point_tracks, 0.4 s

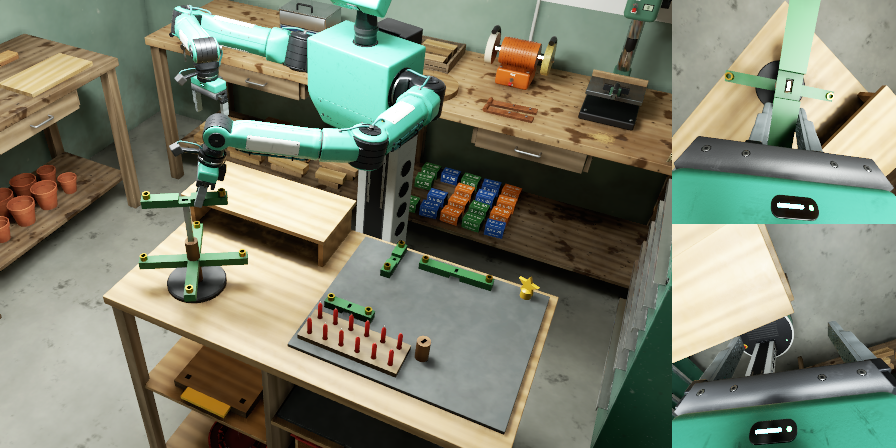R -387 -345 2028, -2 78 62, -77 -41 49, 110. L -358 -68 1700, -34 75 56, -12 -63 77, 29. Base. Camera 1319, 2 -78 -62
0: (206.9, 77.0, 1.953)
1: (225.1, 119.4, 1.996)
2: (196.9, 105.7, 2.060)
10: (209.0, 160.1, 1.632)
11: (198.7, 191.6, 1.719)
12: (197.8, 202.8, 1.681)
base: (0.000, 0.000, 0.000)

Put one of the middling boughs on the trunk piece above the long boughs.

0: (207.0, 76.8, 1.954)
1: (225.2, 119.2, 1.997)
2: (197.0, 105.5, 2.060)
10: (209.3, 161.9, 1.638)
11: (198.7, 196.5, 1.713)
12: (198.3, 201.1, 1.697)
